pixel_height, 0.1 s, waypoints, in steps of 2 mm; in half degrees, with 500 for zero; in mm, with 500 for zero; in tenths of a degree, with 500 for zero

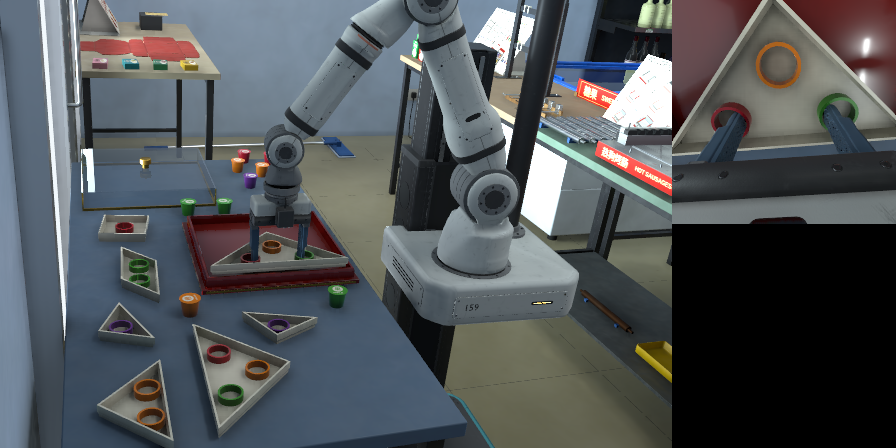R -58 644 1289, 1 100 0, 95 -1 30, 82. Base. Camera 1478, 4 40 91, 100 -9 0

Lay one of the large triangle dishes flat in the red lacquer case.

R277262407500499500490 B500500500
